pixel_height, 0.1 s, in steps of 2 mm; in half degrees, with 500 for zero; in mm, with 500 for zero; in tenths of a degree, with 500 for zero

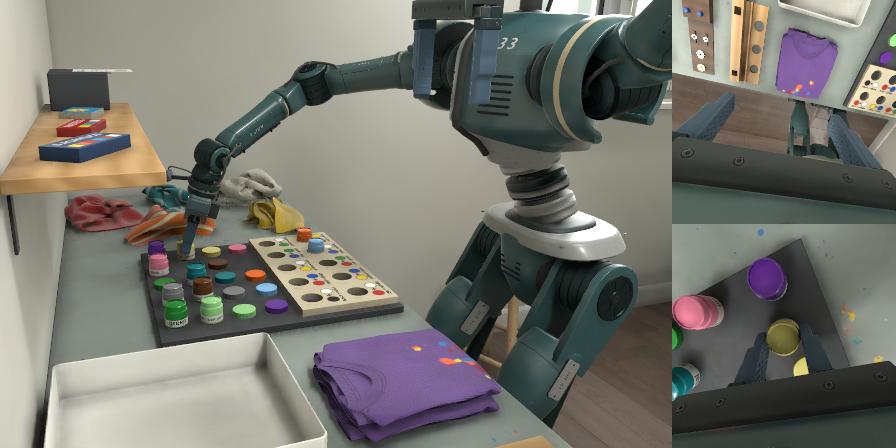R -319 444 1260, -30 95 -4, -16 0 99, 37. L 128 51 694, 0 100 0, -36 0 93, 110. Base. Camera 1213, 1 30 96, 100 -2 0

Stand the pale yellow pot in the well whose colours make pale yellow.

R187237392500500500494 B500500500
